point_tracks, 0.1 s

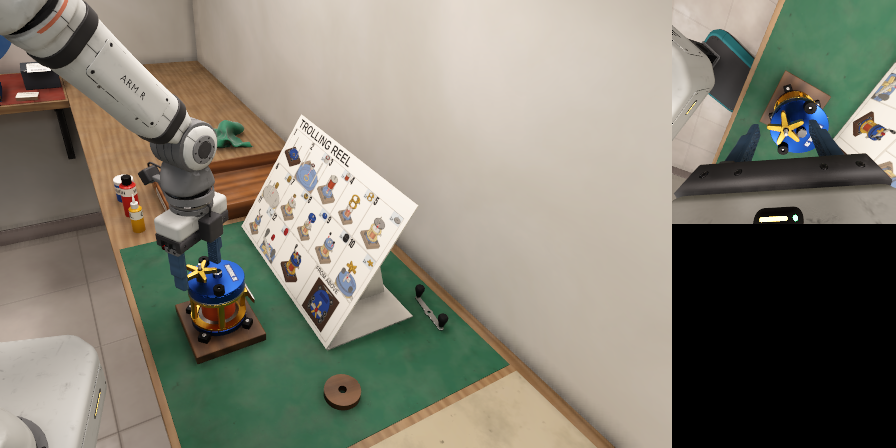R -225 73 771, -7 83 55, 45 -47 76, 70. Base. Camera 1450, 7 -83 -55
0: (190.6, 205.1, 0.705)
1: (178.5, 283.0, 0.737)
2: (215.3, 253.4, 0.806)
base: (0.000, 0.000, 0.000)

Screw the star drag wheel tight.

0: (191.3, 205.8, 0.704)
1: (192.4, 286.6, 0.733)
2: (203.8, 251.6, 0.807)
